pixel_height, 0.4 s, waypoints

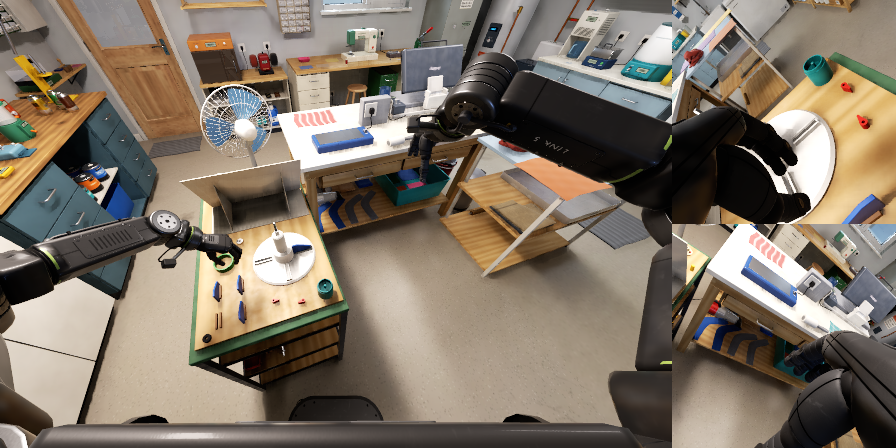R 182 288 431, 0 100 0, 0 0 100, 81, tips 13 -10 103, 18 89 104, 3 89 105, -11 90 102, -24 88 86. L -323 585 362, 1 100 -1, -95 0 -30, 24, tips 13 -21 105, 20 -58 105, 6 -57 105, -9 -34 55, -18 -33 50. Base. Head 0 49. Camera 755, 0 75 66, 100 0 0

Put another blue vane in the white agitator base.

L237282049501496501499t500499500i500500500m500500501r500500500l500500500 B500500500 E500500
